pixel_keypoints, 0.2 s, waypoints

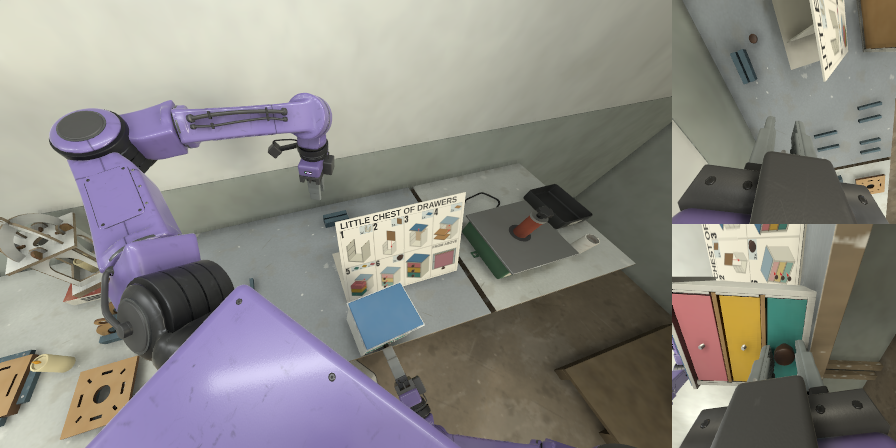R 152 369 645, -37 -76 54, 22 49 84, 30. L -51 -90 611, 0 58 82, -21 80 -56, 24. Base. Camera 771, 0 -58 -81

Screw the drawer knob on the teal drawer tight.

R574762499554687512549691489 L477395500
